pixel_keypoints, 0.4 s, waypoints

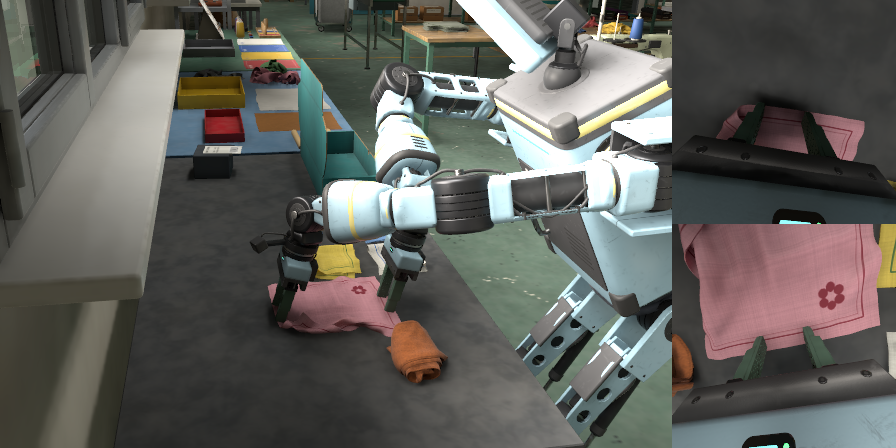R 104 152 1404, -28 91 32, -19 -38 91, 52. L -111 167 1365, -30 89 33, -17 -39 91, 53. Base. Camera 710, 2 -92 -40

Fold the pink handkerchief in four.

R567534501 L461547502442613502445640502 B500500500
